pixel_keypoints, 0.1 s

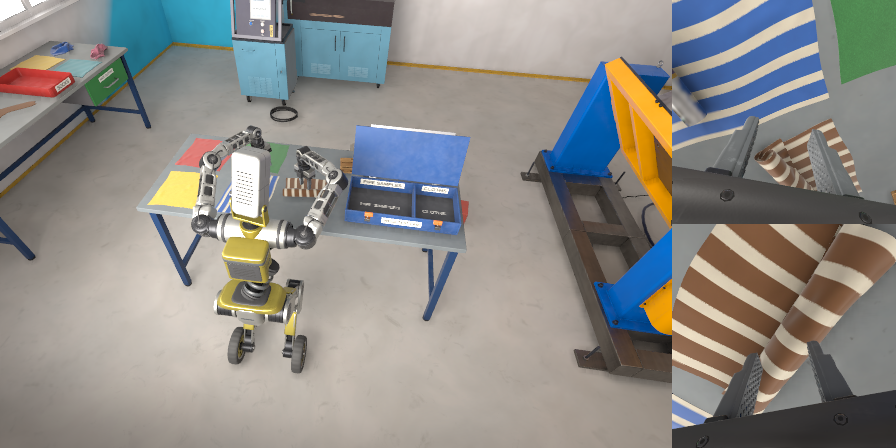R -165 -211 2000, -3 68 73, 73 52 -45, 46. L -382 -313 2005, 14 69 71, 68 -59 44, 50. Base. Camera 1386, 2 -68 -73

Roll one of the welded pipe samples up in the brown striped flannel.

R466417493462439493471448493 L423385500 B500500500
